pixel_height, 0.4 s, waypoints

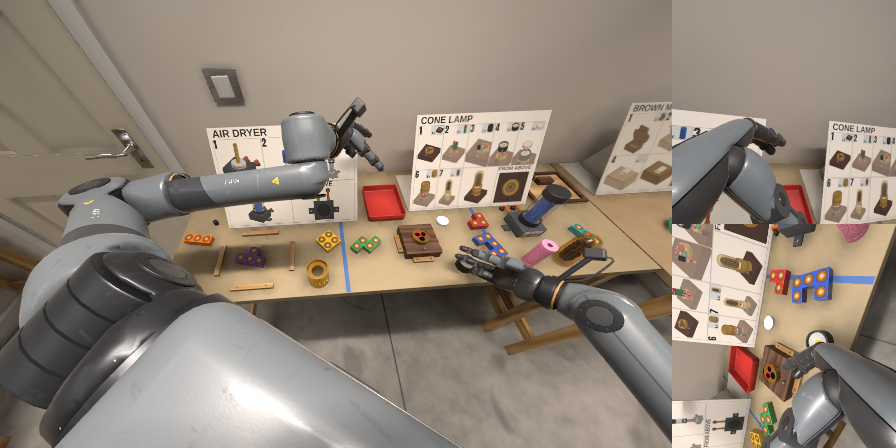R 316 459 271, -87 0 49, 28 82 50, 96, tips 17 -12 122, 29 106 124, 6 106 125, -13 40 67. L 84 314 471, 75 65 16, 20 0 -98, 96, tips 17 12 122, 29 -106 124, 6 -106 125, -13 -40 67. Base. Head 28 52. Camera 588, 0 79 62, 100 0 0

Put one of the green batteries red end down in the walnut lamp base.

R469253129500500500471t500519502i498481501m500481500r500500500 L348128300498510509471t500481502i498519501m500520500r500500500 B500500500
